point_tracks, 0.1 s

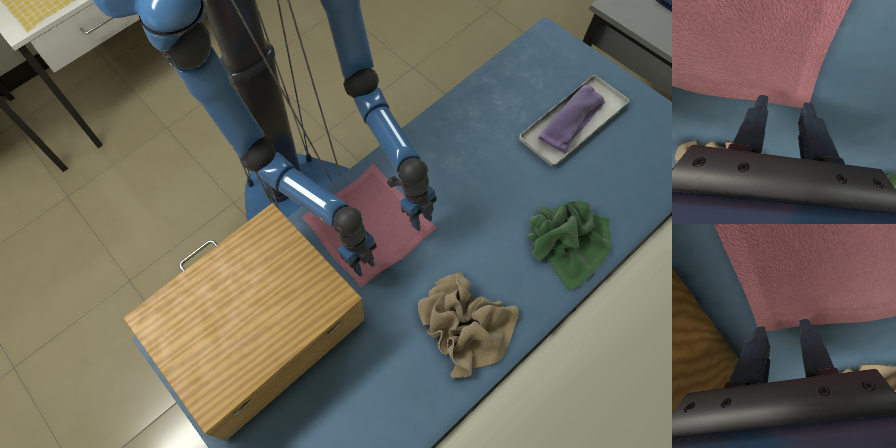R 81 122 1656, 22 58 78, 76 -60 23, 36. L 257 -9 1705, 22 58 78, 76 -60 23, 36. Base. Camera 2425, -7 -43 -90
0: (354.8, 242.3, 1.562)
1: (355.7, 271.2, 1.650)
2: (370.1, 259.3, 1.663)
10: (416.4, 195.0, 1.611)
11: (427.8, 214.3, 1.711)
12: (414.0, 225.6, 1.698)
base: (0.000, 0.000, 0.000)

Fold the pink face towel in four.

0: (359.6, 249.5, 1.570)
1: (360.3, 277.8, 1.658)
2: (374.5, 265.9, 1.671)
10: (420.9, 202.6, 1.619)
11: (431.7, 221.3, 1.720)
12: (418.0, 232.6, 1.707)
